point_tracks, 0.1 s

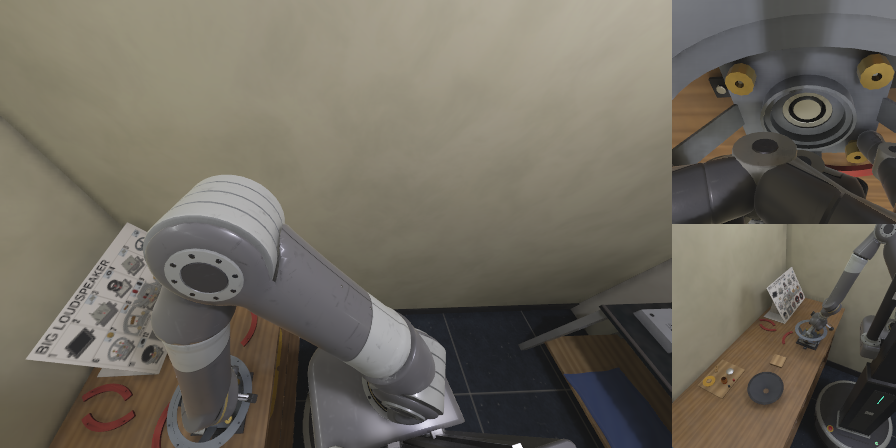R -342 472 639, -38 53 76, -14 78 -61, 17, tips 0 30 124, 30 -53 61, 0 70 182, -30 -55 58. Base. Camera 865, 0 -66 -76
0: (211.9, 392.9, 0.548)
1: (216.2, 383.3, 0.651)
2: (210.1, 399.5, 0.628)
3: (0.000, 0.030, 0.124)
4: (0.030, -0.053, 0.061)
5: (0.000, 0.070, 0.182)
6: (-0.030, -0.055, 0.058)
base: (0.000, 0.000, 0.000)

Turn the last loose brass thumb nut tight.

0: (208.7, 386.7, 0.558)
1: (213.5, 378.1, 0.661)
2: (207.4, 393.6, 0.638)
3: (0.000, 0.030, 0.123)
4: (0.030, -0.052, 0.060)
5: (0.000, 0.069, 0.182)
6: (-0.030, -0.054, 0.058)
